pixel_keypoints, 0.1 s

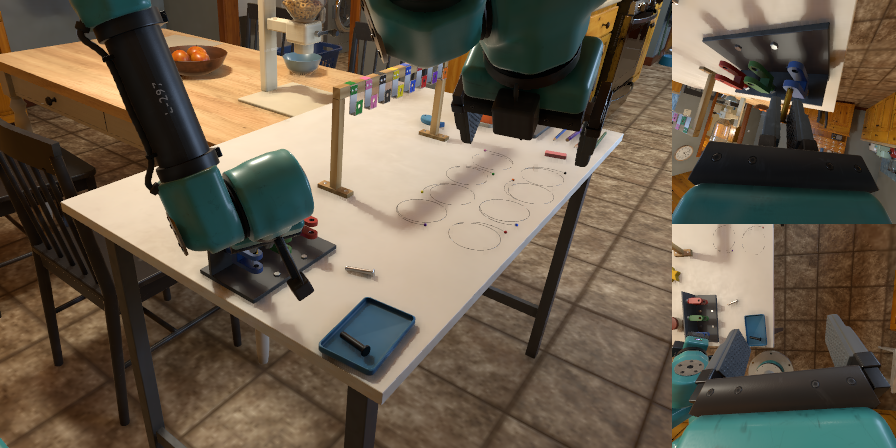R 177 -86 503, 28 43 86, 87 26 -41, 94. L -111 17 774, -21 27 94, -93 26 -28, 12. Camera 511, 4 -86 -51

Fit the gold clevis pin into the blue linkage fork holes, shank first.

L430486505415524506428519502
